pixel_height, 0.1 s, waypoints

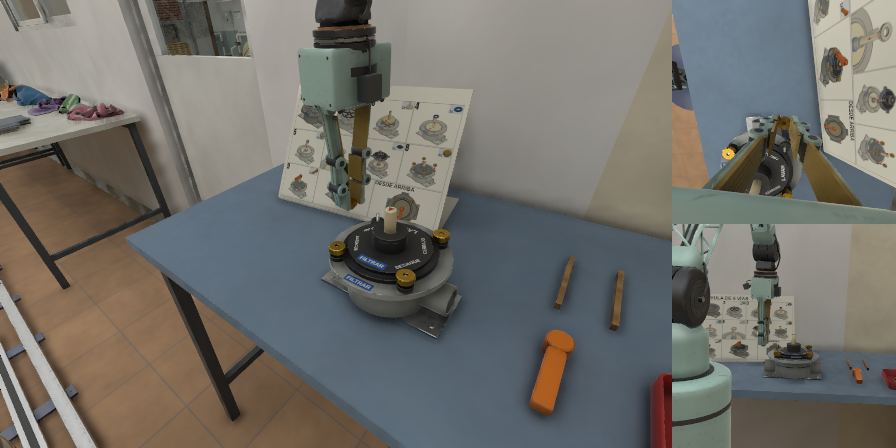R 9 280 535, 0 100 0, 75 0 66, 22. Base. Camera 406, -3 54 84, 100 6 0

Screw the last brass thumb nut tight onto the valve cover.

R366187146500448500490 B500501500
